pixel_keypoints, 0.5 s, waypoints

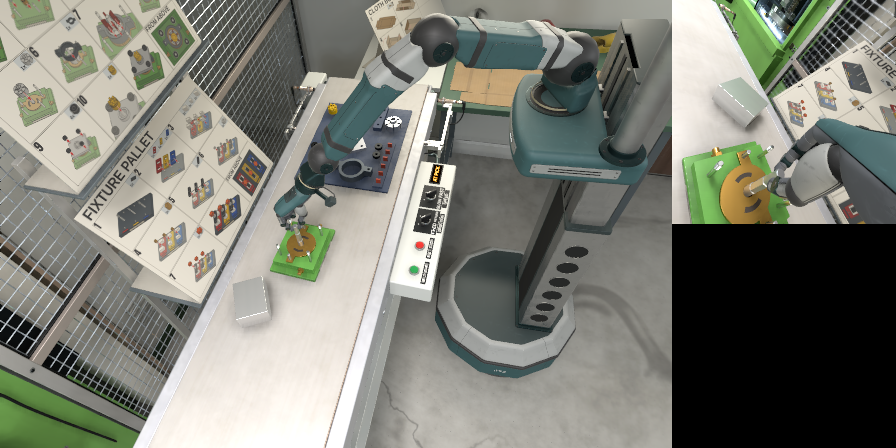R -112 6 1212, 12 60 79, -97 24 -3, 0, tips 15 36 124, 17 58 125, 7 45 63. Base. Camera 1077, -12 -60 -79

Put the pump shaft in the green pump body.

R449462504461503503457505504t501514495i502486495m500500500
